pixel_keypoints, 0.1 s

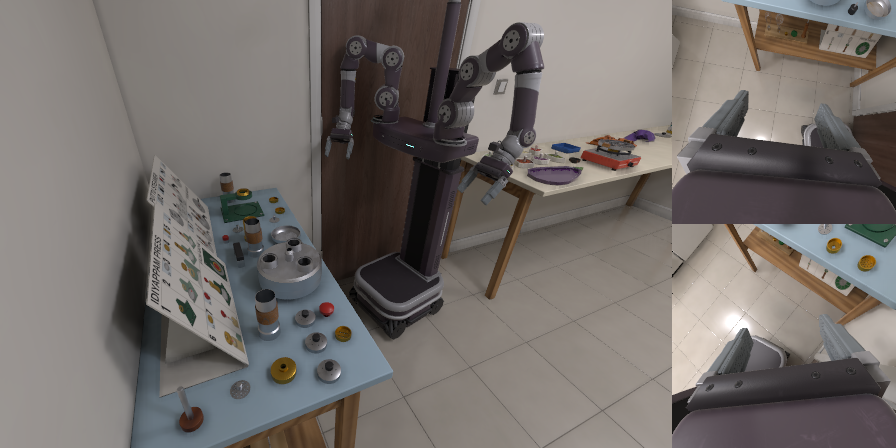R 6 -325 1498, -21 97 -15, -95 -16 28, 94. L 442 -97 1026, -61 78 14, -40 -45 80, 94. Base. Camera 690, 2 -86 -52

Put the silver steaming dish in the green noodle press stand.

R507367483516403485491401477 L660409500 B500500500
